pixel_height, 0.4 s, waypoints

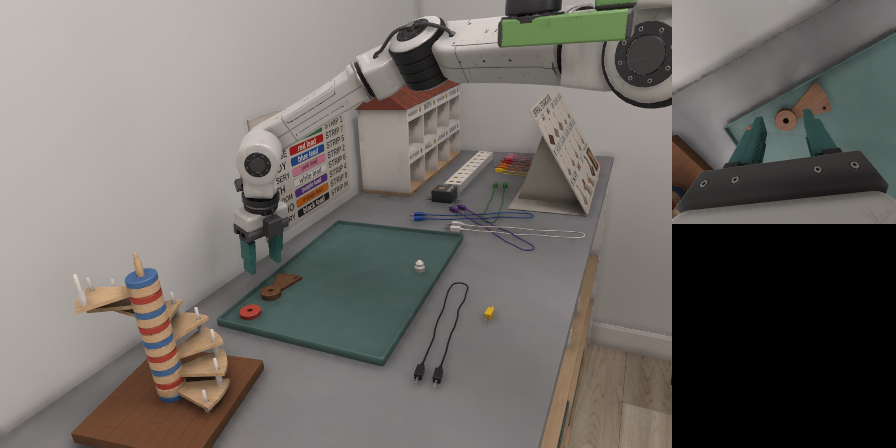R -188 427 884, -15 98 15, 72 0 69, 52. Base. Camera 509, -4 38 92, 100 10 0

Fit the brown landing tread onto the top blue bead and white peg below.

R265284029500500500500 B500500500
